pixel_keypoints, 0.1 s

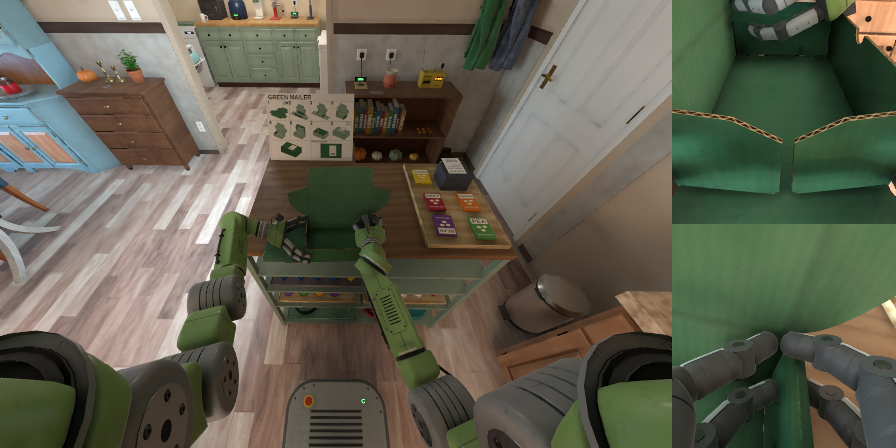R 117 -7 803, 8 -46 88, 96 -21 -20, 1, tips 18 -11 144, 18 6 142, -18 13 147, -18 -10 145. L -89 53 796, 95 20 24, 1 76 -64, 126, tips 19 81 140, 18 -79 141, -18 -79 142, -18 81 141. Base. Head 0 50. Camera 1578, 0 -64 -77

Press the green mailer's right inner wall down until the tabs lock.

R533526517531502515533501518t500513494i500487494m500476488r500518491 L440511502473547502475498501t500482506i500530508m500565504r500433505 E500500
